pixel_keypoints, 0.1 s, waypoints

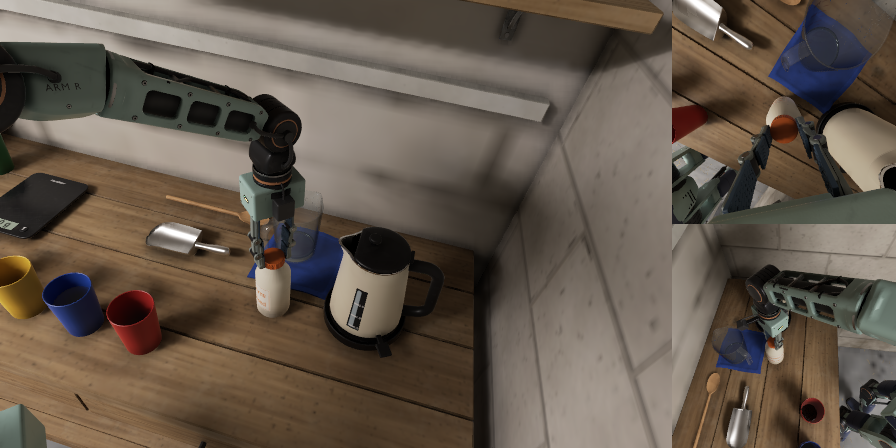R -122 55 792, -10 72 68, 84 -31 45, 44. Camera 764, 10 -73 -68

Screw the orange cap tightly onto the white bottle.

R435478510423552513448541503
